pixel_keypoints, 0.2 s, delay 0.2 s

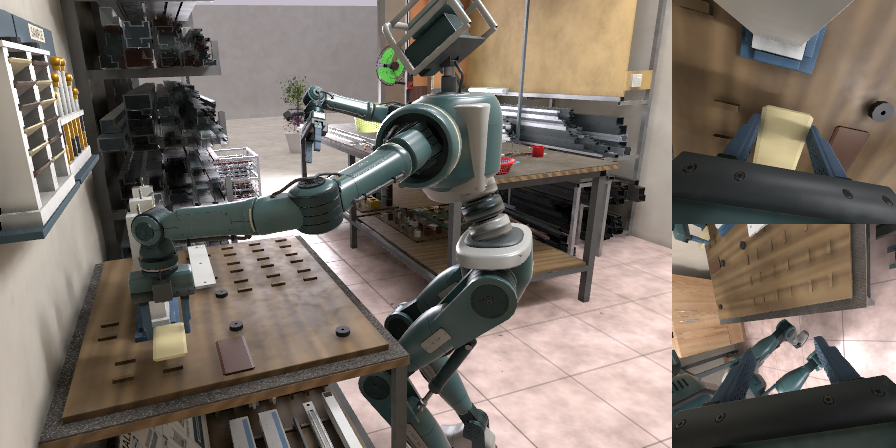R -73 -223 1550, 0 94 -35, -35 33 88, 74. L -323 203 949, 3 96 29, 94 -12 31, 57. Base. Camera 532, -3 -95 -30

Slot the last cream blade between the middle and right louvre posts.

L325569500351650498315660502 B500500521
